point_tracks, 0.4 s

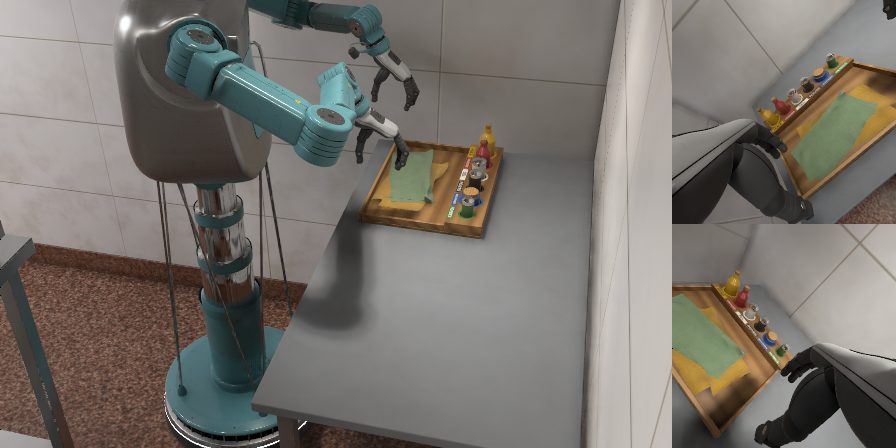R 100 -148 1913, -4 82 57, 99 10 -7, 73, tips 15 3 124, 21 91 126, 4 91 125. L 146 -324 2178, -12 79 60, -96 -25 15, 73, tips 15 -3 125, 21 -90 126, 4 -91 125. Base. Camera 1147, -3 -82 -57
0: (382.3, 113.1, 1.845)
1: (358.3, 157.4, 1.917)
2: (398.3, 161.3, 1.910)
3: (0.015, 0.003, 0.124)
4: (0.021, 0.091, 0.126)
5: (0.004, 0.091, 0.125)
10: (397.8, 59.1, 2.106)
11: (373.4, 96.3, 2.185)
12: (407.4, 104.5, 2.172)
13: (0.015, -0.003, 0.125)
14: (0.021, -0.090, 0.126)
15: (0.004, -0.091, 0.125)
base: (0.000, 0.000, 0.000)

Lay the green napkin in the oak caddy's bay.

0: (381.1, 112.9, 1.840)
1: (356.6, 157.3, 1.911)
2: (396.7, 161.2, 1.906)
3: (0.015, 0.002, 0.124)
4: (0.021, 0.090, 0.126)
10: (398.1, 56.3, 2.100)
11: (373.8, 94.0, 2.179)
12: (408.0, 102.1, 2.164)
13: (0.015, -0.002, 0.124)
